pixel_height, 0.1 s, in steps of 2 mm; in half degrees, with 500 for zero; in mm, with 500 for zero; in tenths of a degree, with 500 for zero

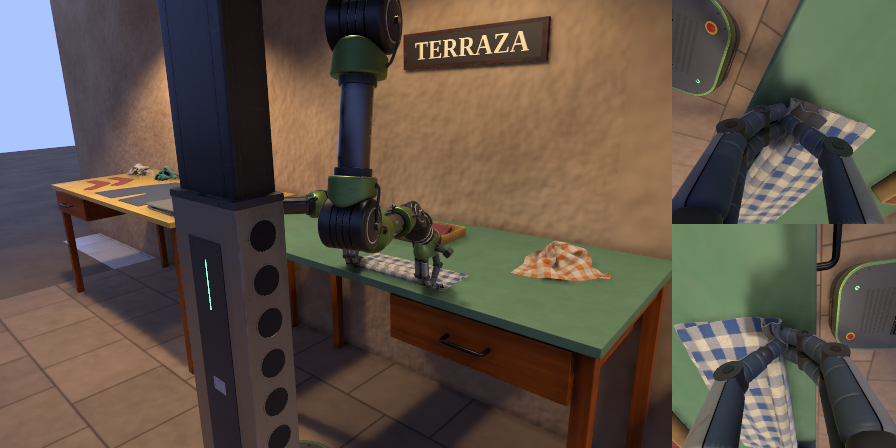R 244 531 1294, 12 98 12, -71 17 -68, 0, tips 0 -7 146, 12 4 147, -12 4 147. L 39 531 1499, 12 99 12, 32 -15 93, 0, tips 0 5 145, 12 -5 147, -12 -5 147. Base. Camera 1355, -1 26 96, 100 4 0

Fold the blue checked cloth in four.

R430281412500500500501t500502496i500502498m500501497 L354260412500500500500t500499497i500500498m500499498 B500500500
